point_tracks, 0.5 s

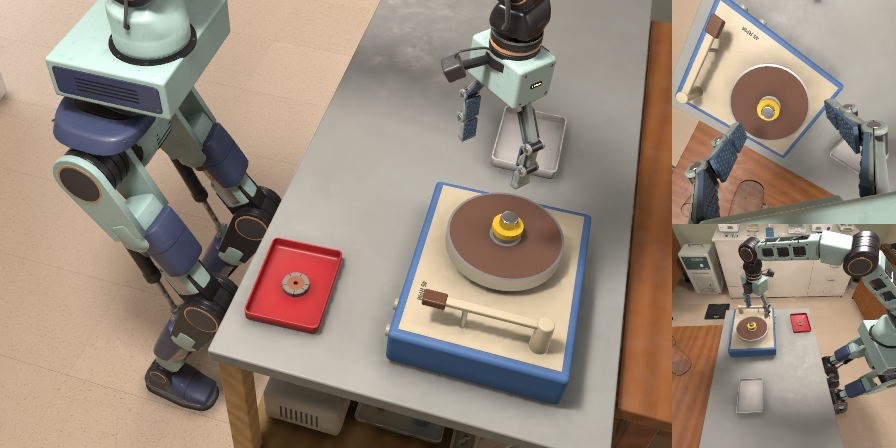R 222 -100 1135, 0 67 74, -53 -63 57, 104. Base. Camera 1822, 1 -66 -75
0: (505.8, 84.4, 1.046)
1: (522.0, 178.6, 1.100)
2: (465.1, 127.7, 1.171)
base: (0.000, 0.000, 0.000)

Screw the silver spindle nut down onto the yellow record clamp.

0: (489.6, 71.0, 1.047)
1: (513.6, 173.2, 1.092)
2: (442.9, 108.5, 1.180)
